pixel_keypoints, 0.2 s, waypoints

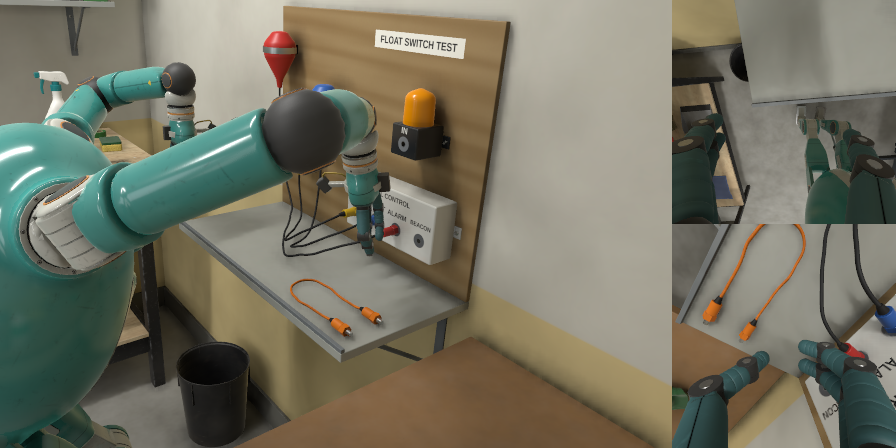R 64 30 1025, 15 86 49, 20 -51 84, 31, tips 0 -25 145, 12 24 146, -12 23 146. L -356 -103 1320, -4 93 38, 49 35 -80, 126, tips 0 75 145, 12 -74 147, -12 -74 147. Base. Camera 545, 4 -93 -38

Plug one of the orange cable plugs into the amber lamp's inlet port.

R528470502525573484542561473t500501500i500499500m500500500 L346359500 B500500500
